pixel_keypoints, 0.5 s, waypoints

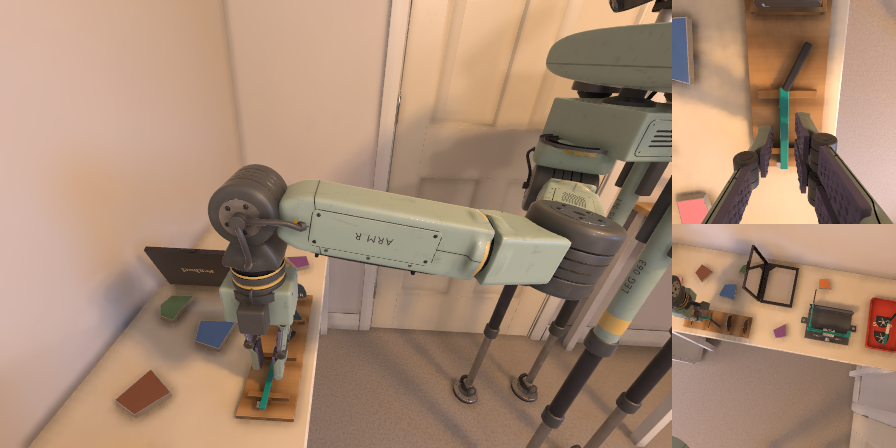R -97 193 439, -3 87 49, 100 5 -3, 20. Base. Camera 440, 3 -87 -48

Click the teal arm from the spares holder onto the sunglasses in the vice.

R428625535421712529447715530 B500500500
